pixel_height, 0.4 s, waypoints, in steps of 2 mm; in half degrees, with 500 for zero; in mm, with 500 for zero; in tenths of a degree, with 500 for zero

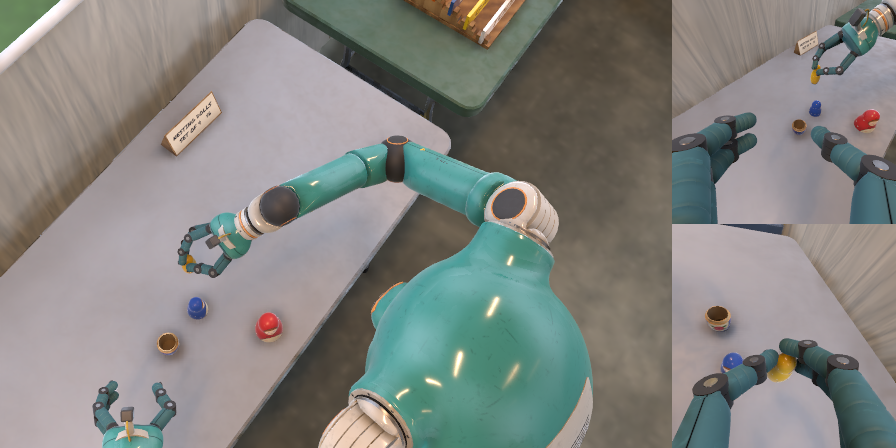R -198 1369 518, -75 61 -24, -52 -34 78, 7, tips 0 -14 145, 12 4 146, -12 17 146. L -251 1256 239, -16 55 82, 99 11 11, 54, tips 0 36 145, 12 -35 146, -12 -35 146. Base. Camera 2245, 6 91 40, 100 -7 0

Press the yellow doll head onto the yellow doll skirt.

R169295429500484500493t500511496i500499499m500482493 L134391495500500500501t500500500i500500500m500500500
